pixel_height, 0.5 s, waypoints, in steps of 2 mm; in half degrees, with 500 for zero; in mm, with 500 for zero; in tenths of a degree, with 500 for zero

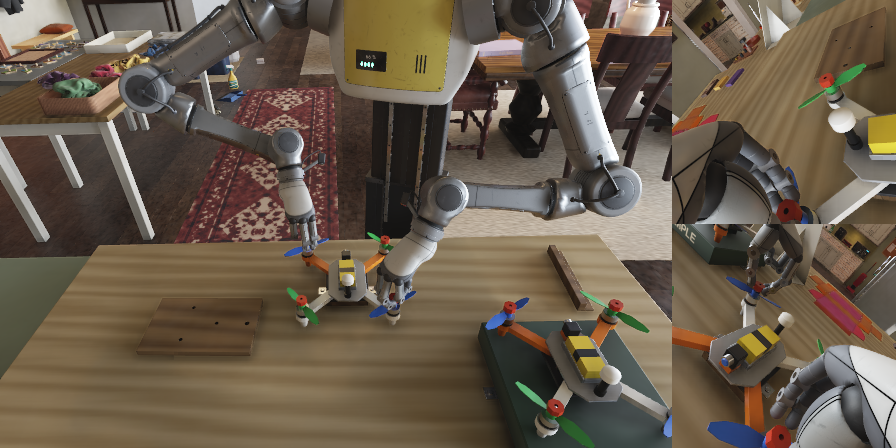R -90 627 789, 0 100 0, 25 0 -97, 31, tips 15 27 134, 26 74 136, 7 74 135, -11 44 68. L 104 628 594, 1 100 -1, 75 0 66, 14, tips 16 -35 133, 25 -65 135, 7 -66 135, -11 -44 69. Base. Camera 1532, -2 59 80, 100 3 0

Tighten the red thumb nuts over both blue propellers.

R305238453500381500501t500500500i500500500m500500500r500499503 L394295452501626501486t501481494i499509497m499509497r500500494 B500500500
